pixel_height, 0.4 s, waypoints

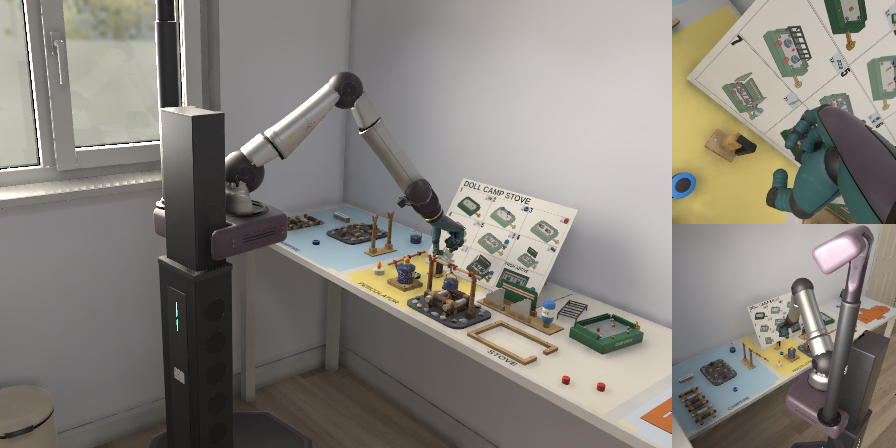R 358 663 1803, 12 98 -17, 81 0 58, 14, tips 17 26 107, 17 68 108, 6 44 74, -10 40 66, -21 39 59. Base. Camera 746, 1 31 95, 100 -4 0

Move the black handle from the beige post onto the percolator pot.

R449256077500496500501t500500499i500500500m500500500r500500500l500500500 B500500500
